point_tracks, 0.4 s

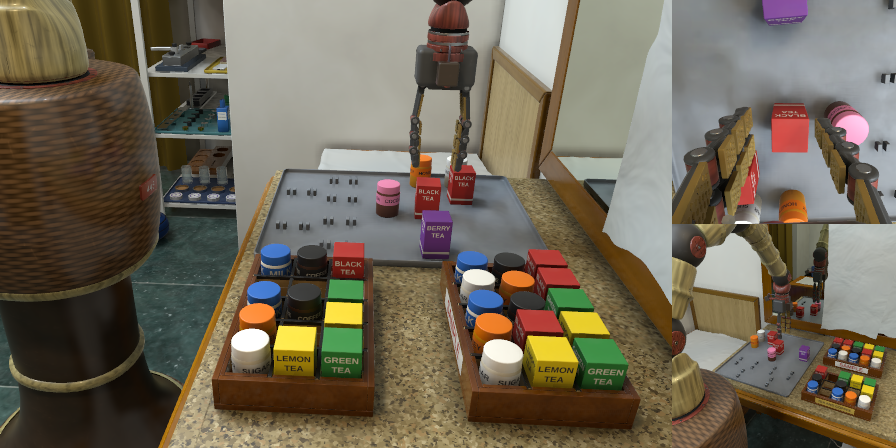R 171 -117 996, -2 90 44, -100 -4 4, 55. Base. Camera 459, 2 -90 -44
0: (442.4, 83.8, 0.944)
1: (457.8, 155.2, 0.995)
2: (413.4, 153.8, 0.998)
base: (0.000, 0.000, 0.000)

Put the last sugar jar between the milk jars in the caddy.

0: (455.4, 72.7, 1.026)
1: (469.1, 138.9, 1.078)
2: (428.1, 137.7, 1.081)
